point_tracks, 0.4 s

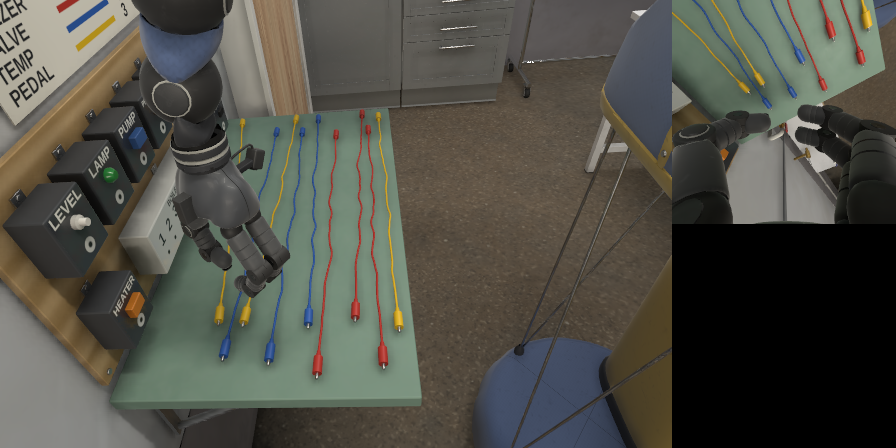R -133 67 595, 7 77 63, 80 34 -50, 30, tips 0 -27 159, 15 25 160, -15 25 160. Base. Camera 1410, -9 -73 -67
0: (216.3, 201.1, 0.519)
1: (225.3, 264.9, 0.607)
2: (250.4, 279.2, 0.582)
3: (0.000, -0.027, 0.159)
4: (0.015, 0.025, 0.160)
5: (-0.015, 0.025, 0.160)
base: (0.000, 0.000, 0.000)

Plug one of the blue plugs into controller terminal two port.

0: (217.2, 230.7, 0.562)
1: (221.9, 291.9, 0.642)
2: (252.1, 298.7, 0.627)
